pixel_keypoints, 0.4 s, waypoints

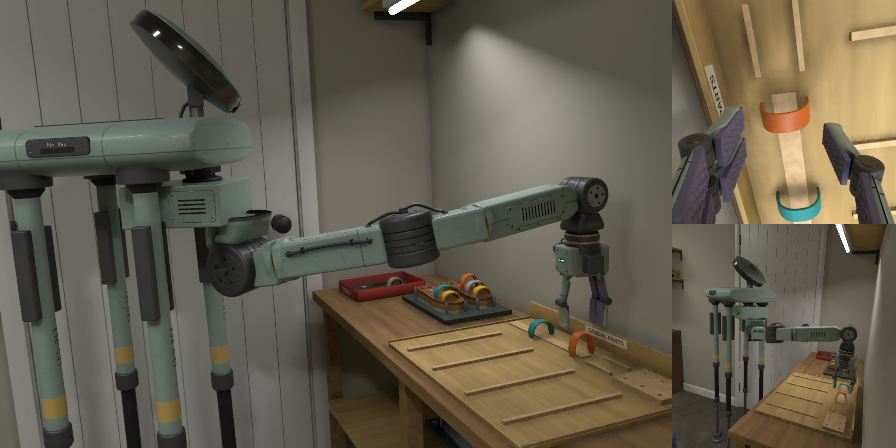R 486 186 1119, 6 99 15, -98 8 -16, 61. Base. Camera 1259, -6 -99 -15

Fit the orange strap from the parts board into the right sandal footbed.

R742587507758670511725678501 B500500500
